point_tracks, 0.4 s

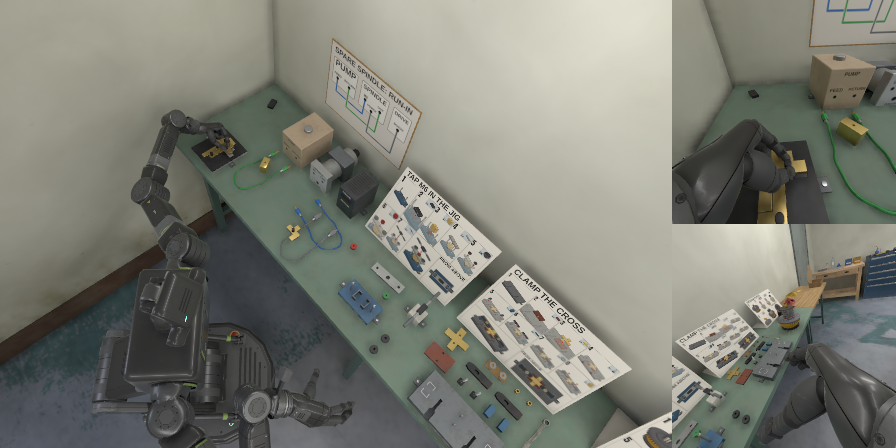R -7 413 1049, 48 -15 86, 73 61 -30, 96, tips 15 -12 123, 21 106 124, 4 106 125, -13 107 122, -28 104 102. L -446 -317 1693, 40 68 61, -58 71 -40, 0, tips 15 -36 125, 16 -57 126, 7 -45 63, -10 -43 56, -22 -42 51. Base. Camera 2282, 10 -48 -87
0: (306.2, 414.6, 0.945)
1: (315.4, 371.7, 1.066)
2: (349.3, 405.7, 1.031)
3: (0.015, -0.012, 0.123)
4: (0.021, 0.106, 0.124)
5: (0.004, 0.106, 0.125)
6: (-0.013, 0.107, 0.122)
7: (-0.028, 0.104, 0.102)
10: (207.0, 119.7, 1.620)
11: (222.7, 146.0, 1.689)
12: (226.2, 142.8, 1.697)
13: (0.015, -0.036, 0.125)
14: (0.016, -0.057, 0.126)
15: (0.007, -0.045, 0.063)
16: (-0.010, -0.043, 0.056)
17: (-0.022, -0.042, 0.051)
base: (0.000, 0.000, 0.000)

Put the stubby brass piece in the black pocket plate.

0: (306.3, 414.7, 0.945)
1: (315.4, 371.8, 1.066)
2: (349.3, 405.7, 1.031)
10: (207.5, 120.0, 1.618)
11: (223.2, 146.2, 1.688)
12: (226.7, 143.1, 1.696)
13: (0.016, -0.052, 0.119)
14: (0.019, -0.041, 0.119)
17: (-0.021, -0.041, 0.051)
